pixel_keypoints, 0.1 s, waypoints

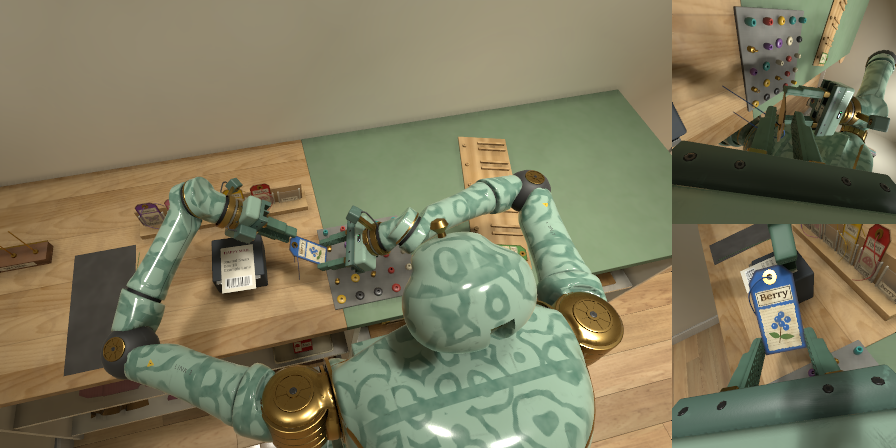R -25 68 927, -81 27 52, 5 -86 51, 49. L -105 23 900, 81 33 49, 59 -39 -71, 20. Base. Camera 964, 2 -51 -86

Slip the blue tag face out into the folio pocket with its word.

R534524499487562503489527498 L407490509462512508452522508 B500499500
